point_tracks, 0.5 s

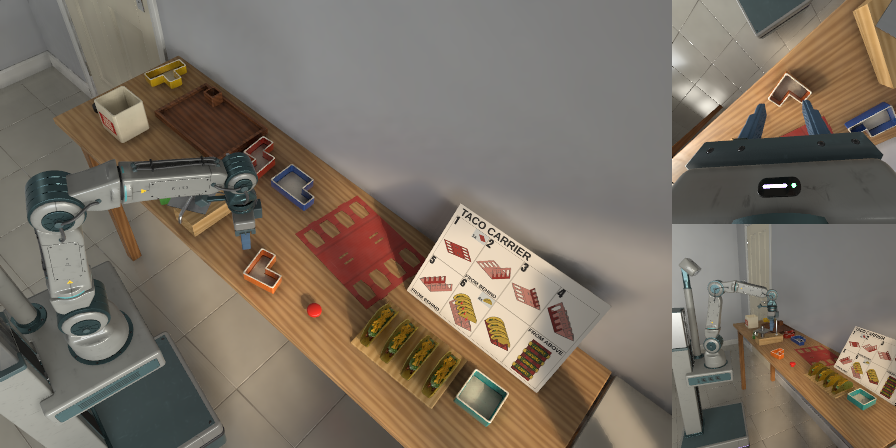R -225 26 1314, -8 60 79, -23 -79 57, 52. Base. Camera 1300, 7 -60 -80
0: (240.4, 203.0, 1.219)
1: (245.5, 245.6, 1.294)
2: (241.6, 222.2, 1.335)
base: (0.000, 0.000, 0.000)

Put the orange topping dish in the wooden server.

0: (256.0, 221.6, 1.328)
1: (252.6, 259.3, 1.402)
2: (262.8, 238.2, 1.445)
